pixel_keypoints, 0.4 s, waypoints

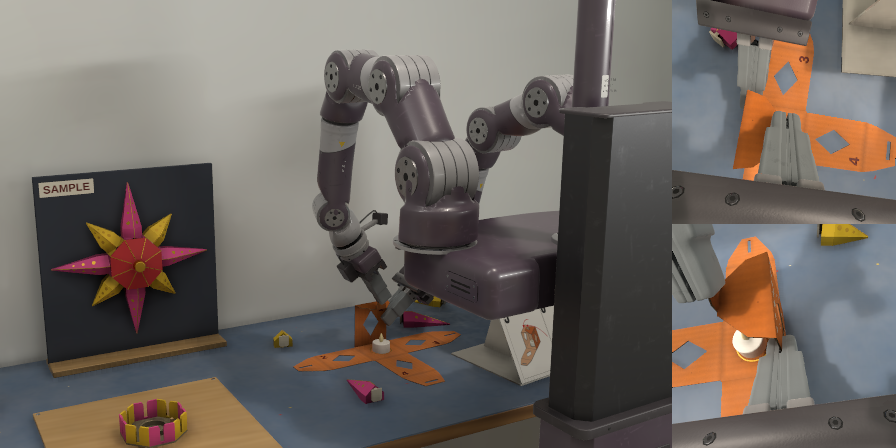R 107 195 1784, -67 71 -21, -49 -21 84, 1. L 93 144 1717, 46 76 46, 49 21 -85, 0. Base. Camera 655, 0 -97 -23

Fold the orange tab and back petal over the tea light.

R586576500553641498546635501 L518557503544622508540618505 B500500500
